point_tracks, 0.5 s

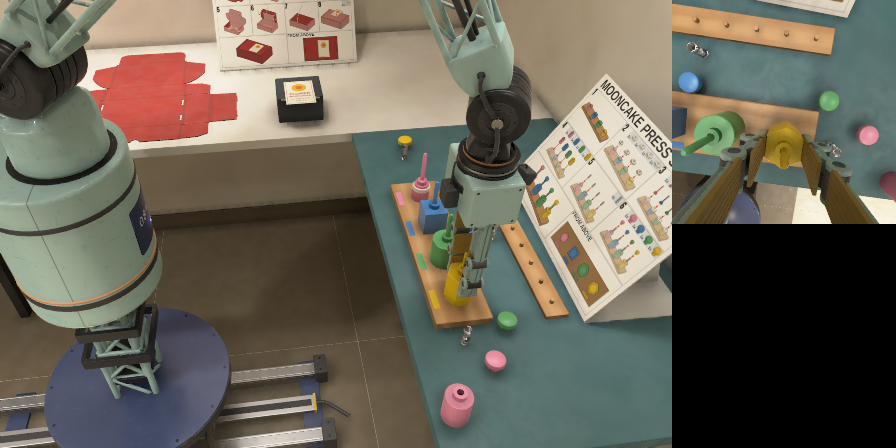R 224 86 1011, 0 74 67, 14 67 -73, 48. Base. Camera 1627, 0 -74 -67
0: (473.0, 221.4, 0.930)
1: (456.5, 258.1, 1.036)
2: (468.1, 286.3, 0.986)
base: (0.000, 0.000, 0.000)

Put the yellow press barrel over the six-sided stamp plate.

0: (471.7, 227.0, 0.939)
1: (456.5, 264.7, 1.041)
2: (466.4, 289.1, 0.998)
